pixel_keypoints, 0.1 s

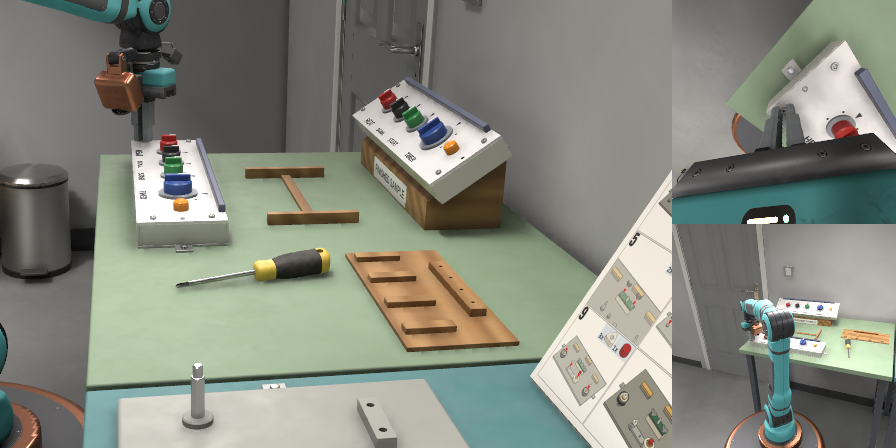R -348 -162 1720, -4 95 31, 95 13 -29, 7. Base. Camera 448, 4 -95 -31

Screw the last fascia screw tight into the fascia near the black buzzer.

R307267500299364501318367500 B500500500
